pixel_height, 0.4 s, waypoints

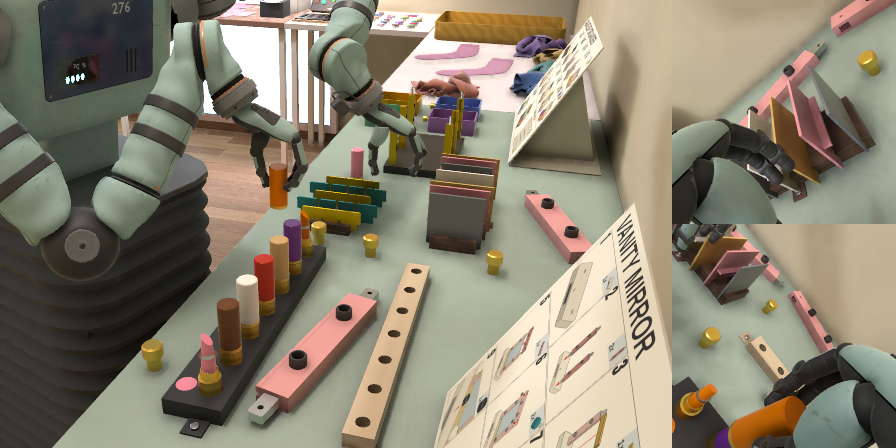R -76 356 877, 0 100 -1, 99 0 -15, 19, tips 12 23 105, 21 54 105, 5 54 106. L 103 402 1048, 0 100 -1, -100 0 -5, 50, tips 13 -8 104, 20 -71 105, 5 -70 105. Base. Camera 513, 1 43 90, 100 -1 0

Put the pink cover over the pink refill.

R304179144501500500486t501510498i498495499m500495498 L386153103501483499500t500500500i500500500m500500500 B500500500
